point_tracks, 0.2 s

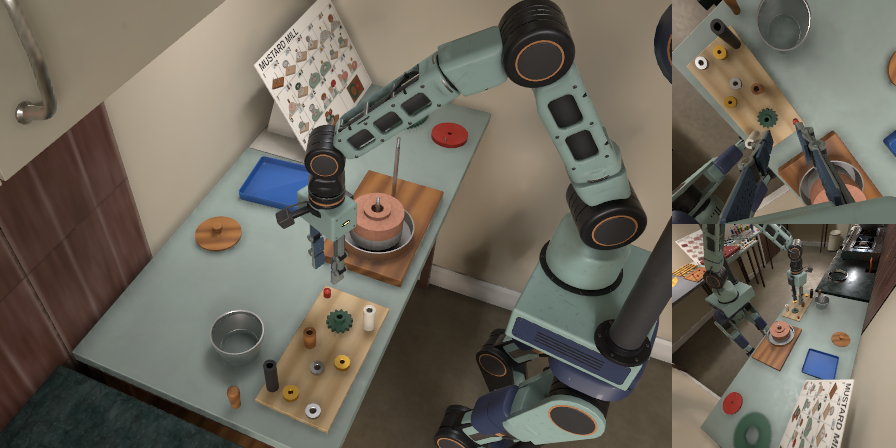R -16 80 1210, 0 70 72, -68 -53 51, 41. Base. Camera 1070, 0 -70 -72
0: (326.1, 220.9, 1.124)
1: (337.5, 273.5, 1.195)
2: (316.0, 255.6, 1.226)
base: (0.000, 0.000, 0.000)

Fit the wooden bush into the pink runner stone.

0: (316.1, 246.3, 1.103)
1: (328.1, 298.6, 1.172)
2: (306.4, 279.8, 1.204)
